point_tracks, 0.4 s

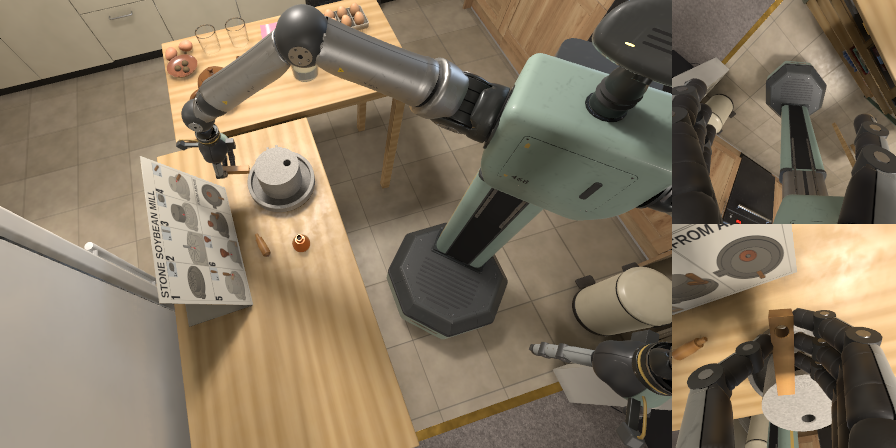R -333 -166 1082, -2 40 92, -9 -91 40, 15, tips 0 -18 144, 23 15 146, 0 15 146, -23 14 147. L 403 240 584, 4 41 91, -88 -42 23, 126, tips 0 76 145, 23 -74 147, 0 -74 147, -23 -74 147. Base. Camera 1065, -4 -41 -91
0: (211.6, 143.0, 0.972)
1: (223.3, 172.2, 1.075)
2: (223.6, 162.3, 1.089)
3: (0.000, -0.018, 0.144)
4: (0.023, 0.015, 0.146)
5: (0.000, 0.015, 0.146)
6: (-0.023, 0.014, 0.147)
10: (639.3, 369.1, 0.475)
11: (539.6, 349.2, 0.601)
12: (633.4, 396.1, 0.568)
13: (0.000, 0.076, 0.145)
14: (0.023, -0.074, 0.147)
15: (0.000, -0.074, 0.147)
16: (-0.023, -0.074, 0.147)
base: (0.000, 0.000, 0.000)

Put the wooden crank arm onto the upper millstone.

0: (214.1, 155.6, 1.003)
1: (227.4, 179.8, 1.110)
2: (226.3, 174.2, 1.118)
3: (0.000, 0.000, 0.137)
4: (0.023, 0.005, 0.143)
5: (0.000, 0.006, 0.143)
6: (-0.023, 0.004, 0.143)
10: (639.4, 369.4, 0.475)
11: (539.7, 349.4, 0.601)
12: (633.5, 396.3, 0.568)
